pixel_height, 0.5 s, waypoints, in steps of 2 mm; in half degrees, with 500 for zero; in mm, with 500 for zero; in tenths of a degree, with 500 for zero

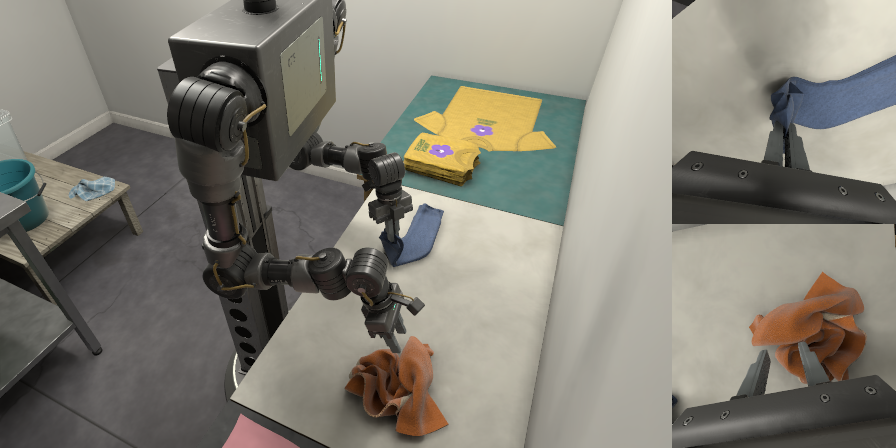R 106 859 582, 33 94 -9, -32 2 -95, 40. L 129 882 932, 11 98 -15, 90 -4 44, 5. Base. Camera 1772, -2 67 75, 100 3 0

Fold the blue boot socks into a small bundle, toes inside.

R397337457 L416225441501461503495 B501500500
